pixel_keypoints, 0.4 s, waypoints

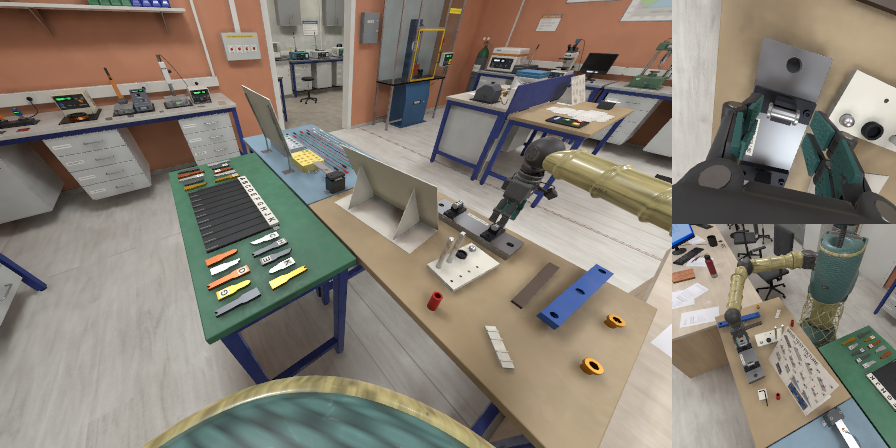R 589 -27 786, 0 76 65, -84 35 -41, 58. Base. Camera 612, 0 -76 -65

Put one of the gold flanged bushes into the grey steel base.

R685440494672480494660490494 B500500500
